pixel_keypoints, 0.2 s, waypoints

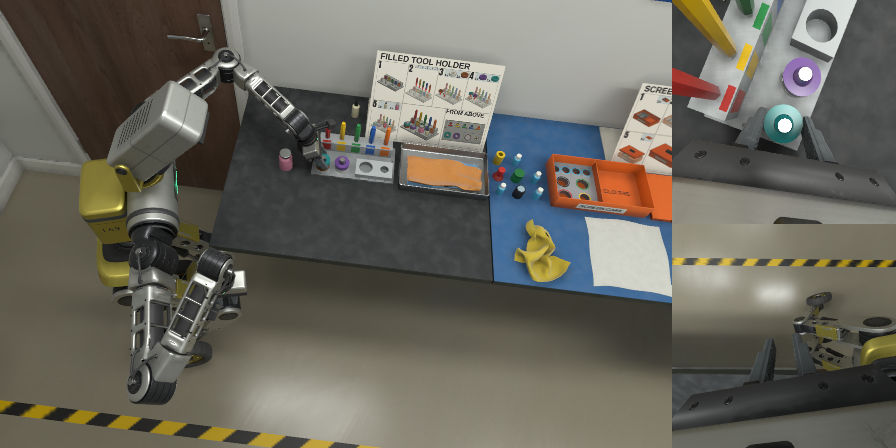R -274 191 1262, -6 49 87, -99 8 -12, 25. L -42 -217 1674, 37 43 82, 7 87 -48, 49. Base. Camera 1387, 6 -49 -87

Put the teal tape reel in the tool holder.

L472372500487418498486387502 B500500500
